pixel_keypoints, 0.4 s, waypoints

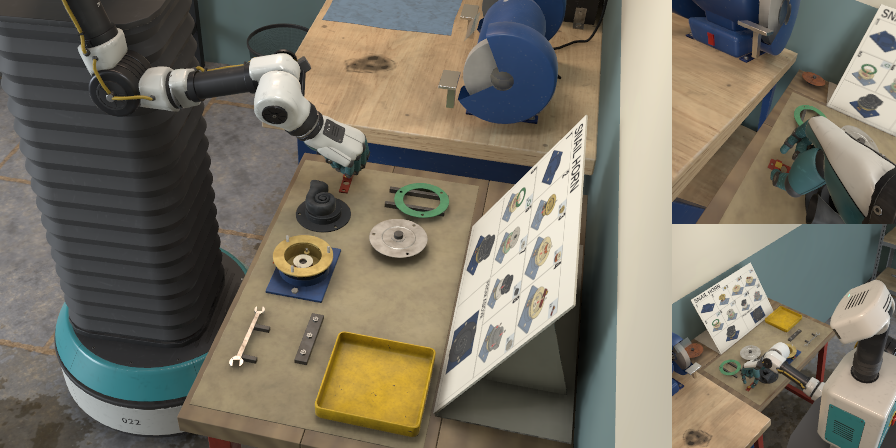R 21 -112 1623, 7 49 87, 98 14 -16, 15, tips 15 25 124, 15 68 125, 6 43 74, -10 40 66, -22 39 60. Base. Camera 1010, 0 -76 -65

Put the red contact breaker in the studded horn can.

R507367508500421508521424507t499500500i500500500m500500500r500500500l500500500 B500500500
